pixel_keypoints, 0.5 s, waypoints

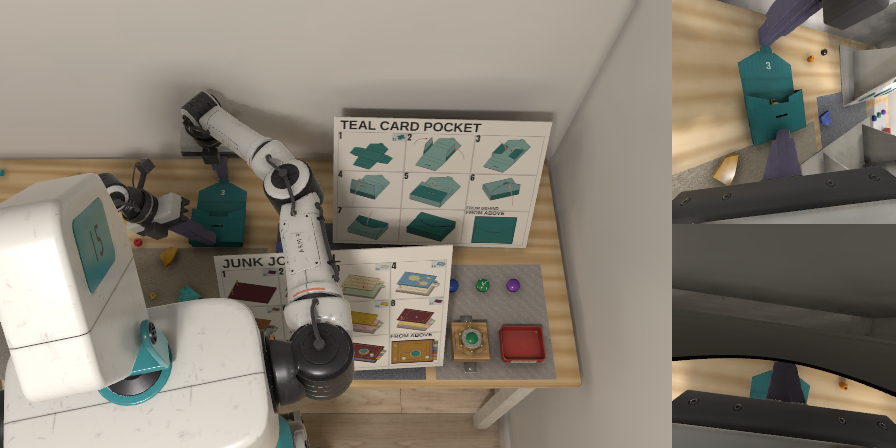R -259 -119 1542, 0 38 92, 100 0 0, 0. L -272 30 1443, 58 34 74, 82 -24 -52, 0. Base. Camera 2151, -1 -43 -90

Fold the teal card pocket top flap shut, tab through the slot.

R377385497382422498391422498 L331493504377519503368524505 B500500500
